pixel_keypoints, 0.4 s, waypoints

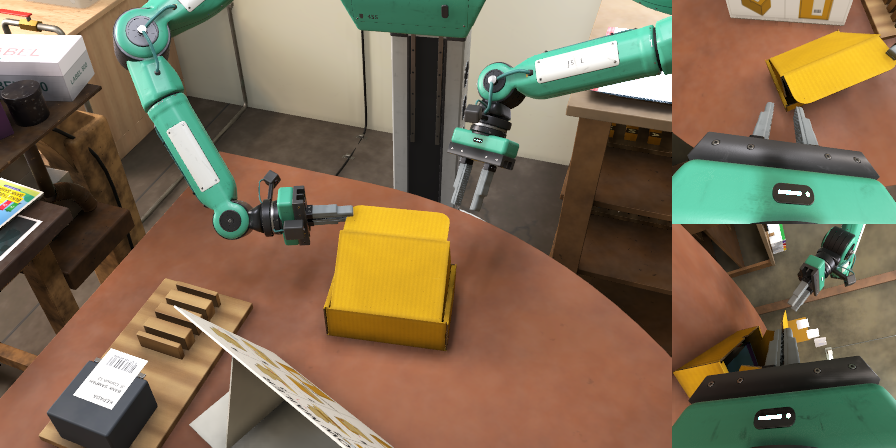R 20 -19 1282, 100 -5 -6, -8 -69 -72, 2. L 231 -40 1237, -27 95 11, -71 -28 65, 30. Base. Camera 1011, -7 -74 -67

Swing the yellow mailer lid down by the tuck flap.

R445497504509508505510496514 L618379450585457504615497453 B500500500
